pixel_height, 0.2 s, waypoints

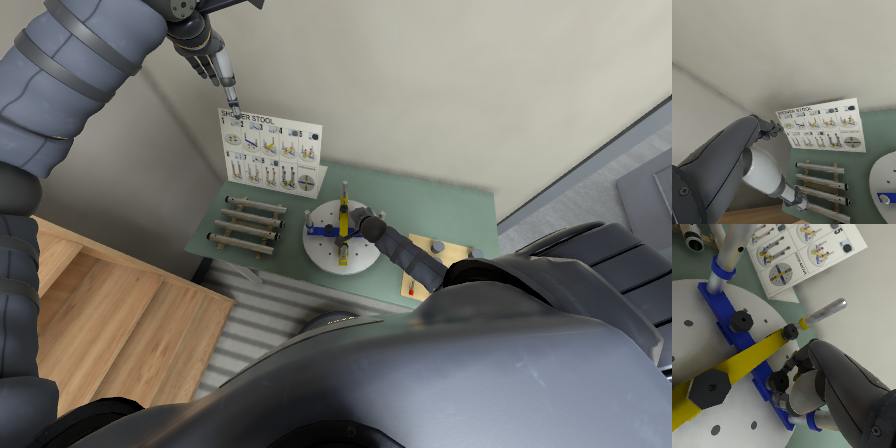R 87 748 381, 17 98 6, -35 0 94, 14, tips 12 26 124, 16 66 126, 7 45 70, -10 42 62, -21 41 56. L -211 280 447, 0 100 0, 34 0 -94, 96, tips 15 12 123, 21 -106 124, 4 -106 125, -13 -107 122, -28 -104 102. Base. Head -20 62. Camera 820, 0 88 47, 100 0 0

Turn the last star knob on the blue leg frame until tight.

R358227071500500500508t501494500i501505500m500500499r500500500l500500500 L231094539 B500500500 E501500
